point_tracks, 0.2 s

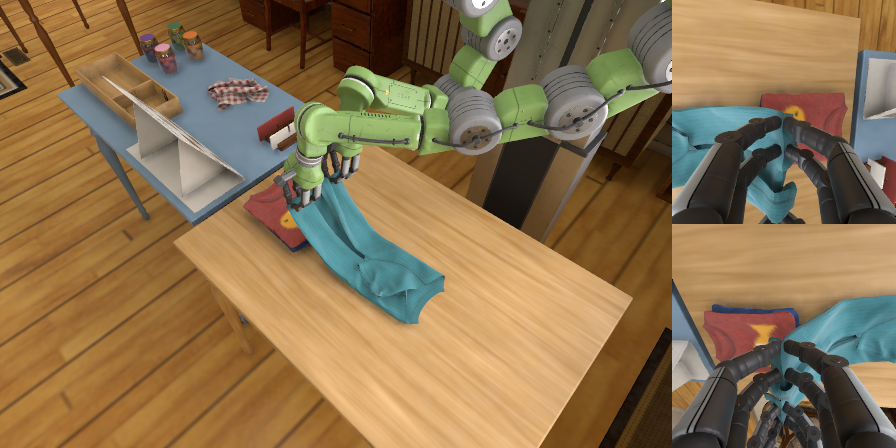R -2 -127 1126, -20 67 72, 69 61 -38, 0, tips 18 -9 147, 18 7 147, -18 7 147, -18 -9 147. L -97 -62 1077, -24 56 80, -67 -69 28, 0, tips 18 6 147, 18 -10 147, -18 -9 147, -18 8 147. Base. Camera 972, -4 -63 -78
0: (344.3, 136.4, 1.040)
1: (331.7, 171.7, 1.130)
2: (337.0, 176.2, 1.122)
3: (0.018, -0.009, 0.147)
4: (0.018, 0.007, 0.147)
5: (-0.018, 0.007, 0.147)
6: (-0.018, -0.009, 0.147)
10: (304.5, 166.0, 0.981)
11: (293.3, 195.2, 1.080)
12: (298.5, 200.6, 1.074)
13: (0.018, 0.006, 0.147)
14: (0.018, -0.010, 0.147)
15: (-0.018, -0.009, 0.147)
16: (-0.018, 0.008, 0.147)
base: (0.000, 0.000, 0.000)

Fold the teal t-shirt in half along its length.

0: (341.6, 131.1, 1.039)
1: (328.5, 166.8, 1.128)
2: (333.8, 171.3, 1.120)
3: (0.018, 0.021, 0.129)
4: (0.018, -0.034, 0.118)
5: (-0.018, -0.032, 0.119)
6: (-0.018, 0.032, 0.119)
10: (301.8, 160.8, 0.979)
11: (289.7, 190.1, 1.077)
12: (294.9, 195.6, 1.072)
13: (0.018, -0.025, 0.128)
14: (0.018, 0.031, 0.119)
15: (-0.018, 0.030, 0.119)
16: (-0.018, -0.031, 0.120)
